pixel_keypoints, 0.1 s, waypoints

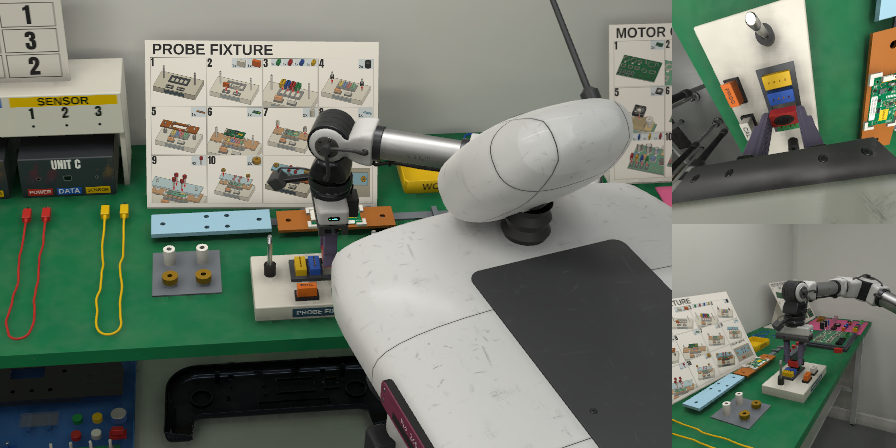R -13 43 1841, -3 80 60, -12 -60 79, 35. Camera 1205, 3 -80 -60

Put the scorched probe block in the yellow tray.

R493444499493546500489520498
